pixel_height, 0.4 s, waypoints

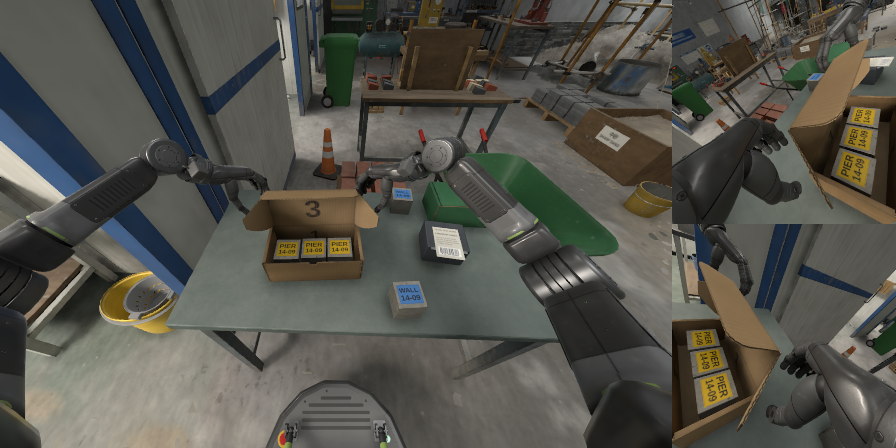R 91 413 474, -27 96 -9, -66 -12 74, 57, tips 15 11 124, 21 83 125, 4 83 125, -12 83 122, -27 85 109. L -220 412 465, 28 96 -7, -62 12 -78, 57, tips 15 -11 125, 21 -83 126, 4 -83 125, -13 -84 122, -27 -85 109. Base. Head 0 45. Camera 600, 0 73 68, 100 0 0

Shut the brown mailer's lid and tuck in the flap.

R354203189500499501501t500500500i500500500m500500500r500501500 L268205190499500500501t500500500i500500500m500501501r500500500l500499500 B500500500 E500495
